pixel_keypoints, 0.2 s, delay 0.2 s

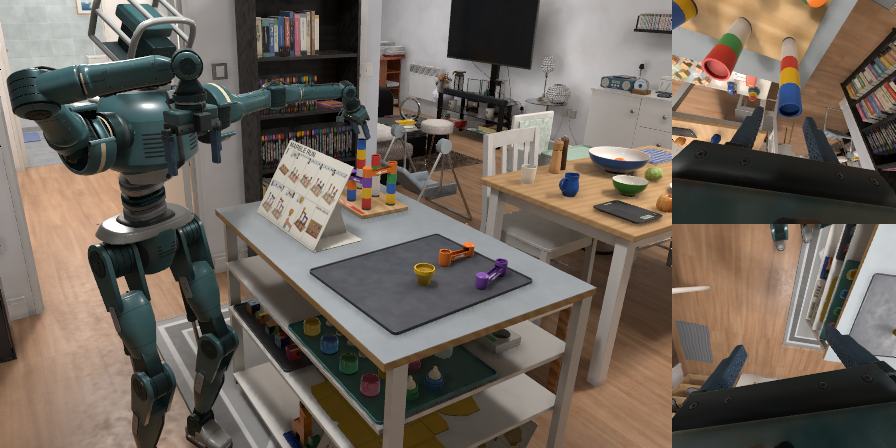R -305 -131 1244, -1 93 38, 60 -30 75, 110. L 106 -360 2298, 32 69 65, -60 -38 70, 56. Base. Camera 779, 1 -93 -38

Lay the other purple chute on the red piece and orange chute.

R355326500 L520323478527356476527369478 B500500500
